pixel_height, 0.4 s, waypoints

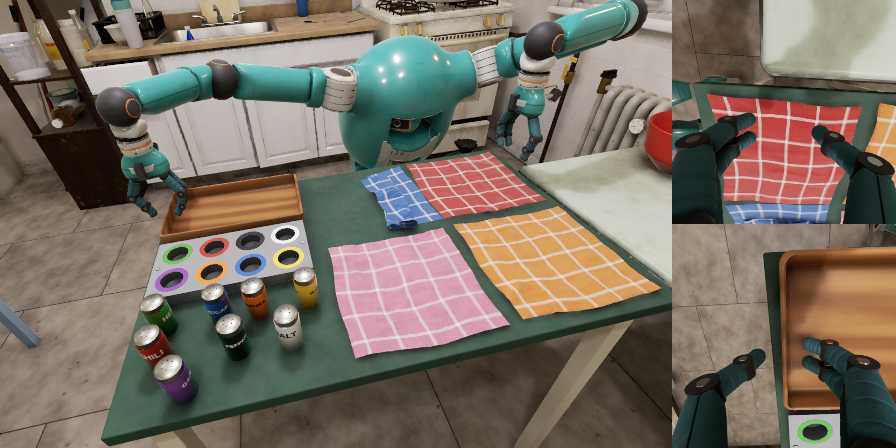R -420 434 647, 0 100 1, 98 0 21, 40, tips 0 -29 145, 12 28 147, -12 28 147. L 413 402 786, 0 100 -1, 21 -1 -98, 61, tips 0 40 145, 12 -39 147, -12 -39 147. Base. Camera 480, -4 61 79, 100 6 0

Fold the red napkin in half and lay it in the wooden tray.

R162198072500498500501t500500500i500500500m500500500 L514146078500500500501t500501500i500500500m500500500 B500500500
